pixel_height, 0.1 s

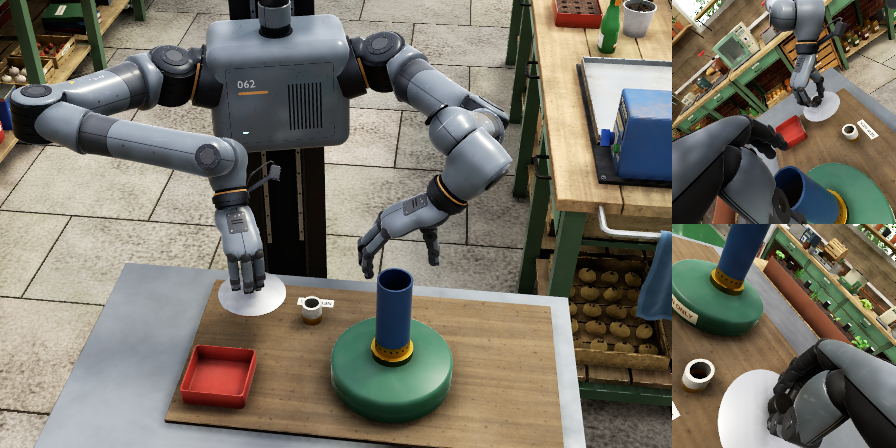R -163 1019 1166, 0 100 -1, 25 -1 -97, 19, tips 16 28 123, 25 64 125, 6 63 124, -14 58 121. L 95 874 1045, -1 100 1, 100 1 1, 87, tips 17 5 124, 28 -99 125, 6 -99 125, -17 -99 121. Base. Camera 1143, -1 61 79, 100 1 0

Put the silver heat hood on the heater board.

R250290091500500500485t504517495i499488496m500495498r500501500 L393268260499510499501t500500500i500500500m500500500r500500500
